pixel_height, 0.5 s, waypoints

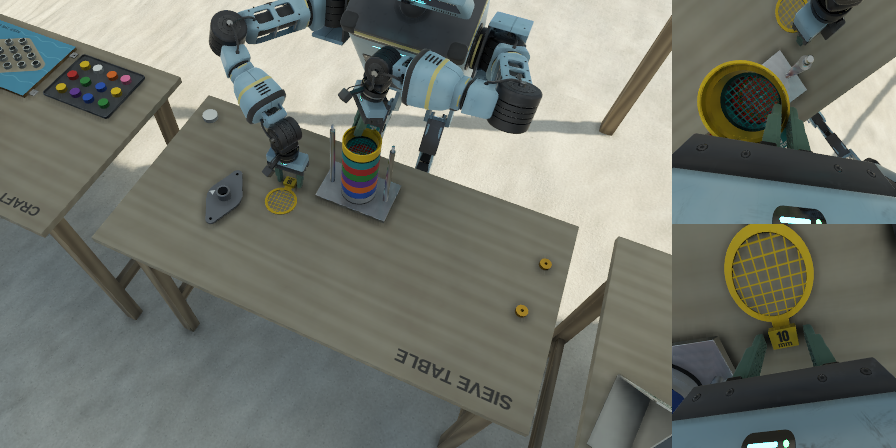R -130 1225 905, 0 100 0, -93 0 36, 53. L 63 1013 917, -25 96 -7, -27 0 96, 9. Base. Camera 1241, 0 85 52, 100 -1 0

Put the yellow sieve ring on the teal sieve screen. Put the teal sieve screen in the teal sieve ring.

R289180013 L357129224500500500491
